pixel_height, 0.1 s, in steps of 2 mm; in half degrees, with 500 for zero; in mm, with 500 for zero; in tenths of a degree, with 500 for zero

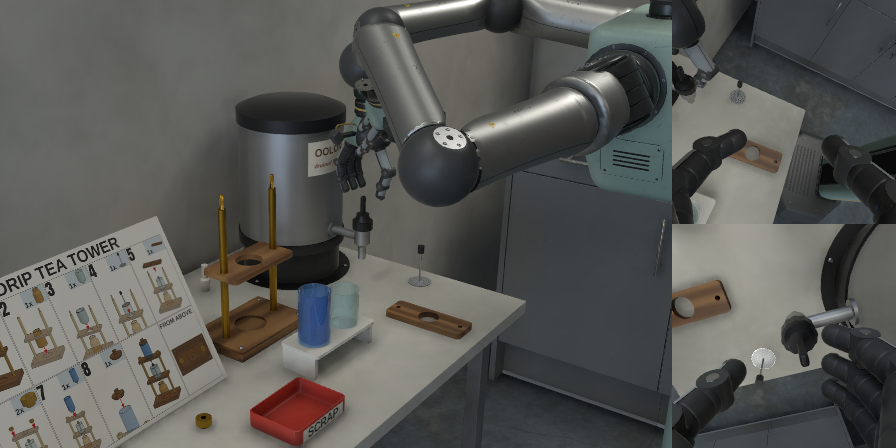R 69 605 1707, -1 100 0, -69 -1 72, 54, tips 0 -37 145, 23 35 147, 0 35 147, -23 35 147. L 143 442 1515, 41 65 64, 91 -24 -34, 54, tips 0 37 145, 23 -99 132, 0 -35 147, -23 -99 132. Base. Camera 1594, 1 37 93, 100 -1 0

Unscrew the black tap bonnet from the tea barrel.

R366187493500500500499t500500500i500499500m500499500r500499500 L414134576500500500501t500500500i500496496m500500500r500496496 B500500500
